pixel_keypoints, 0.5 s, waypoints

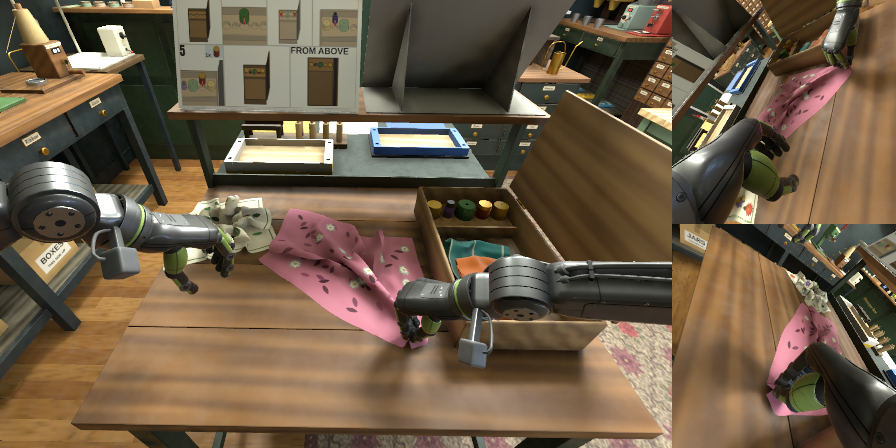R 131 194 550, -1 75 66, -82 -39 43, 0, tips 16 39 125, 20 51 126, 3 46 125, -13 47 121, -27 49 109. L -203 85 492, -2 75 66, -71 45 -54, 36, tips 15 -21 125, 21 -72 125, 4 -72 125, -13 -73 122, -27 -75 109. Base. Head 0 40. Camera 538, 1 -76 -65

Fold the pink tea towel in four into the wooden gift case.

R587601498578668496568659497t502531485i500483492m501494497r500500500l499501500 L349492501354594498389563503t500500500m500500500r500501500l500500500 B500500500
